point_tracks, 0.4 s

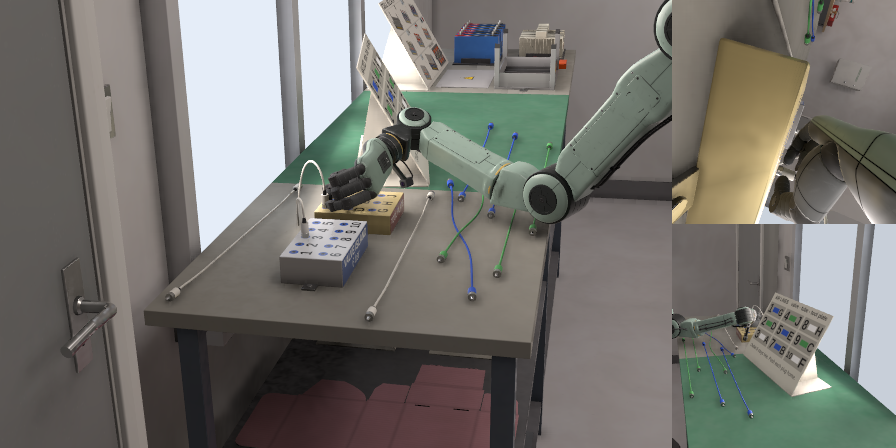R -26 -42 1887, -91 42 2, 13 32 -94, 9, tips 22 36 129, 23 76 131, 8 53 88, -13 48 79. Base. Camera 673, -4 -94 -35
0: (377.9, 175.2, 1.885)
1: (320.9, 199.0, 1.900)
2: (322.7, 203.6, 1.873)
3: (0.022, 0.036, 0.129)
4: (0.023, 0.076, 0.131)
5: (0.008, 0.053, 0.088)
6: (-0.013, 0.048, 0.079)
base: (0.000, 0.000, 0.000)

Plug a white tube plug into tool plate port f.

0: (392.4, 157.2, 1.875)
1: (335.3, 181.6, 1.893)
2: (337.0, 185.9, 1.866)
5: (0.008, 0.053, 0.090)
6: (-0.013, 0.048, 0.080)
